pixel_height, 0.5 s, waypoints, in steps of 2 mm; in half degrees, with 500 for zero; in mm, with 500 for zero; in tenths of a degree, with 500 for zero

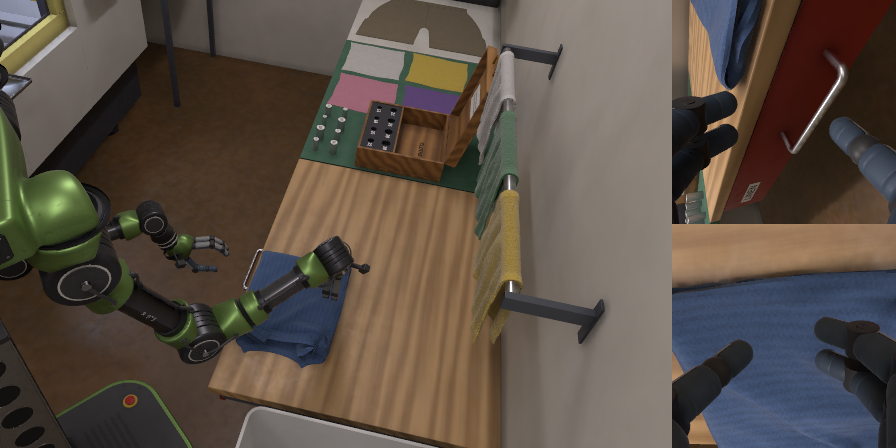R 100 1202 955, 2 100 9, -22 10 -97, 39, tips 0 -29 146, 12 27 146, -12 27 147. L -230 1289 1093, 88 47 9, -45 88 -16, 59, tips 0 39 146, 12 -38 147, -12 -37 146. Base. Camera 2128, 6 71 70, 100 -9 0

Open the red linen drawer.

R339265459490500502501t500500500i500500500m500500500 L232260371513526473501t500500500i500499500m500500500 B500500500
